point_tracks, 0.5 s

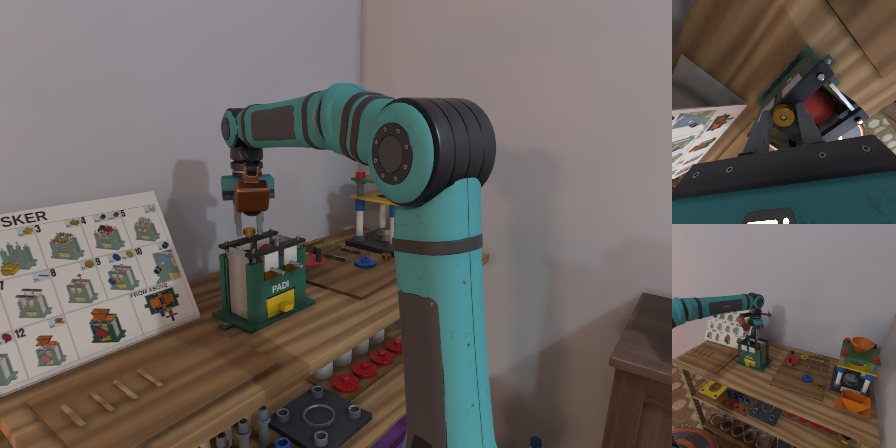R -195 12 1042, -1 97 25, 96 -6 27, 34. Base. Camera 464, 0 -97 -26
0: (246.3, 175.4, 1.012)
1: (236.2, 229.2, 1.035)
2: (260.5, 227.6, 1.050)
base: (0.000, 0.000, 0.000)

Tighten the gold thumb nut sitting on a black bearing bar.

0: (245.5, 175.6, 1.012)
1: (243.7, 228.9, 1.039)
2: (252.7, 228.2, 1.045)
